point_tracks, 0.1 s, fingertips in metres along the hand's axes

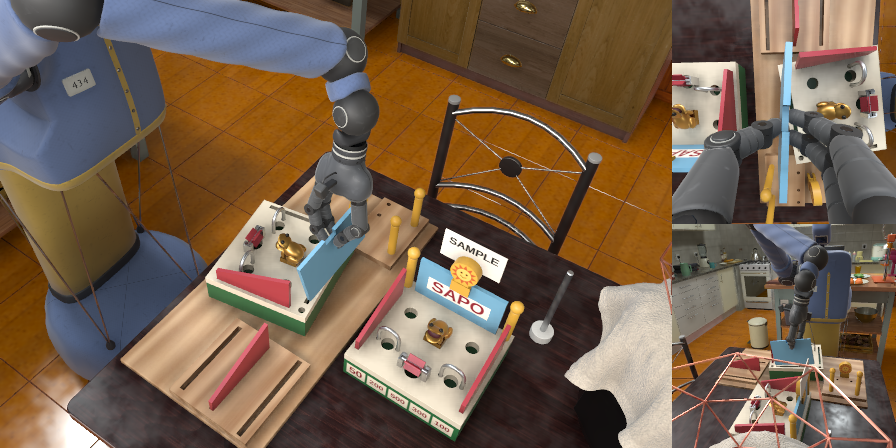R -2 21 1236, -13 78 61, -78 -47 42, 2, tips 0 -12 176, 15 12 178, -15 12 178. Base. Camera 1139, 3 -67 -74
0: (342.7, 182.1, 1.162)
1: (338.3, 236.7, 1.231)
2: (329.3, 231.1, 1.241)
3 thumb: (0.000, -0.012, 0.176)
4 index: (0.015, 0.012, 0.178)
5 middle: (-0.015, 0.012, 0.178)
base: (0.000, 0.000, 0.000)

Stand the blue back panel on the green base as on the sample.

0: (339.4, 180.7, 1.176)
1: (334.7, 234.7, 1.244)
2: (325.8, 230.4, 1.251)
3 thumb: (0.000, 0.009, 0.165)
4 index: (0.015, -0.005, 0.170)
5 middle: (-0.015, -0.005, 0.170)
